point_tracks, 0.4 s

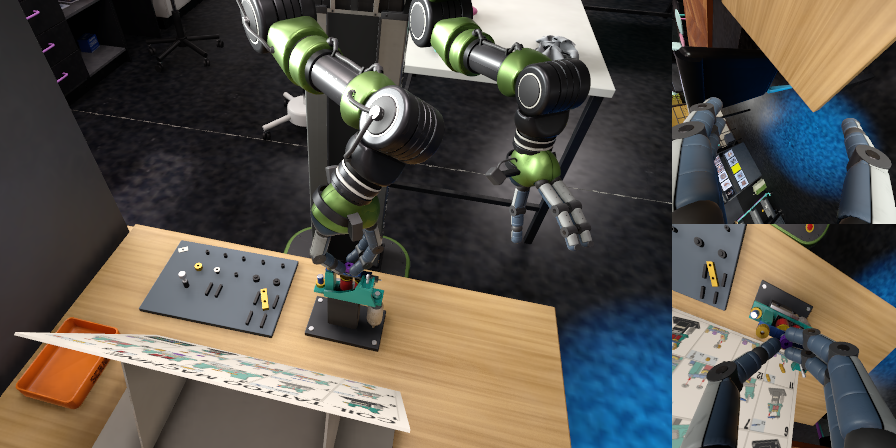R 17 59 653, 4 69 73, 95 -25 18, 3, tips 0 -12 145, 12 10 146, -12 7 145. L 339 21 713, 20 98 6, -21 -1 98, 126, tips 0 75 145, 12 -74 147, -12 -74 147. Base. Camera 1533, 1 -69 -72
0: (344.5, 204.9, 0.566)
1: (339.0, 264.8, 0.651)
2: (353.9, 260.6, 0.655)
3: (0.000, -0.012, 0.145)
4: (0.012, 0.010, 0.146)
5: (-0.012, 0.007, 0.145)
10: (530.9, 163.1, 0.706)
11: (515.9, 234.3, 0.784)
12: (577.7, 238.2, 0.642)
13: (0.000, 0.075, 0.145)
14: (0.012, -0.074, 0.147)
15: (-0.012, -0.074, 0.147)
base: (0.000, 0.000, 0.000)

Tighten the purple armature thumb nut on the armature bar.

0: (347.2, 206.0, 0.562)
1: (341.4, 268.6, 0.644)
2: (353.9, 256.2, 0.658)
3: (0.000, -0.014, 0.145)
4: (0.012, 0.013, 0.146)
5: (-0.012, 0.012, 0.146)
10: (530.7, 162.9, 0.706)
11: (515.8, 234.1, 0.784)
12: (577.4, 238.0, 0.642)
